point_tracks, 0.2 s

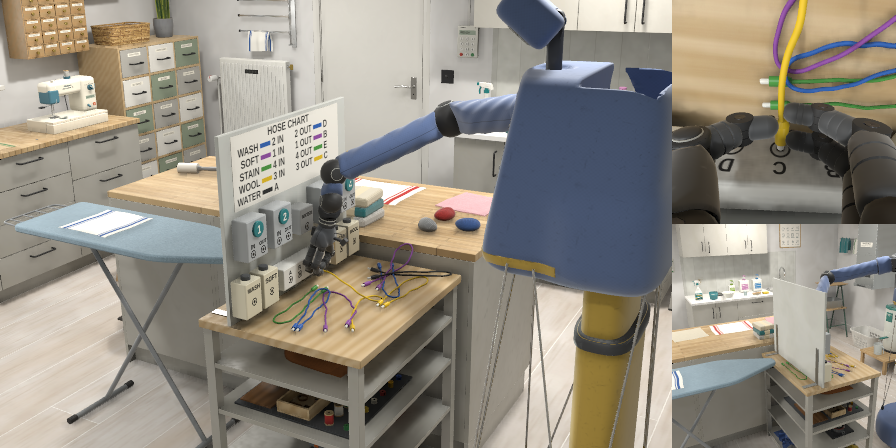R -61 161 2841, -17 89 41, -50 28 -82, 5, tips 0 -17 159, 15 8 162, -15 13 161. Base. Camera 1134, -2 -95 -32
0: (322.9, 239.1, 2.791)
1: (319.0, 269.1, 2.851)
2: (315.2, 271.5, 2.830)
3: (0.000, -0.017, 0.159)
4: (0.015, 0.008, 0.162)
5: (-0.015, 0.013, 0.161)
base: (0.000, 0.000, 0.000)

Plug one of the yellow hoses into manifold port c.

0: (321.6, 238.8, 2.794)
1: (317.3, 268.9, 2.852)
2: (314.3, 270.8, 2.835)
3: (0.000, -0.013, 0.157)
4: (0.015, 0.003, 0.159)
5: (-0.015, 0.008, 0.159)
